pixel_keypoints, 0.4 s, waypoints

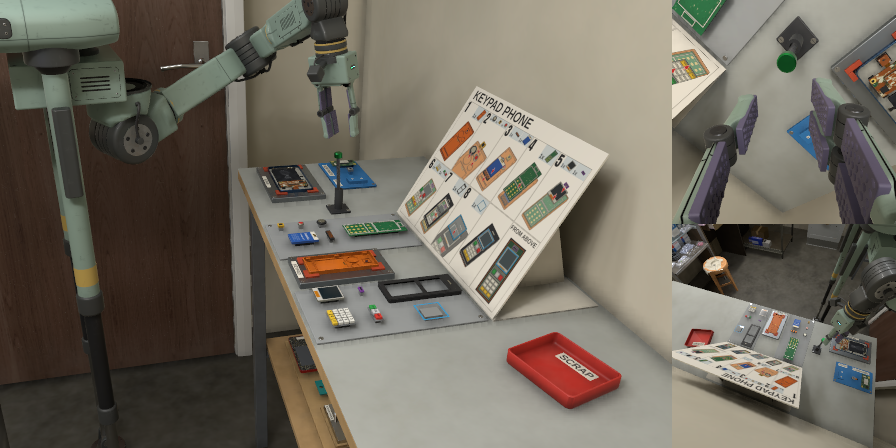R 12 -197 1364, 14 91 40, -87 -8 49, 40. Base. Camera 1420, 3 -91 -42

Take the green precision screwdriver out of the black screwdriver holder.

R508279491514374486500362501 B499500500
